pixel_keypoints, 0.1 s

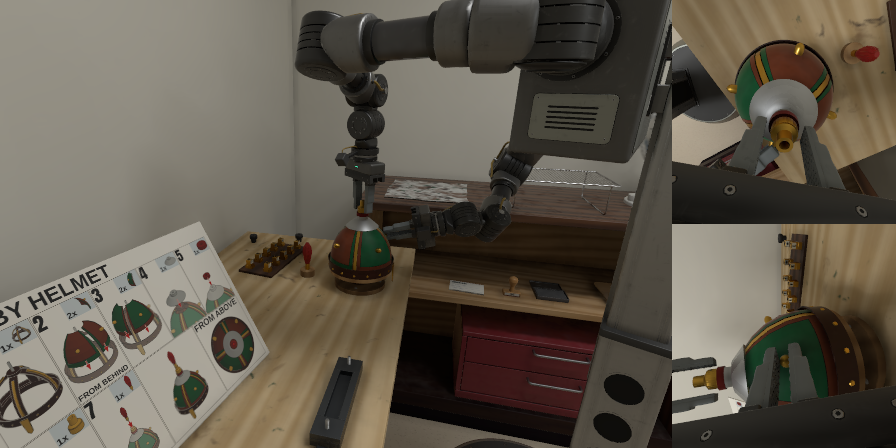R 147 25 1123, -96 18 21, 27 84 47, 11. L 70 -47 1049, -2 94 33, -54 -28 79, 36. Base. Camera 524, 1 -94 -33

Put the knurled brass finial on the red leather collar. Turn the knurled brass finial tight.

R594500500550507502552517498 L527404500516470492535474509 B500500500
